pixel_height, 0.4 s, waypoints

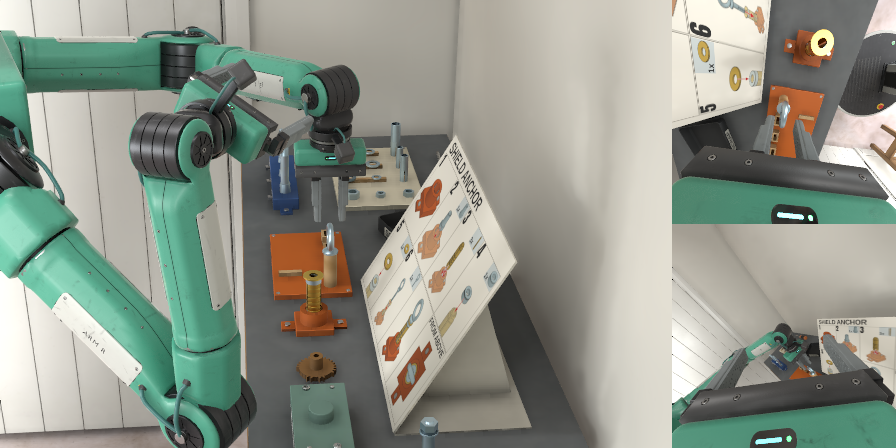R -87 496 1319, 45 7 89, 80 42 -43, 110. L -9 807 1624, 0 100 -1, -100 0 -7, 28. Camera 951, 0 45 89, 100 0 0

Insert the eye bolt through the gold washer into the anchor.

R265098455500500500500 L329238096500498500500
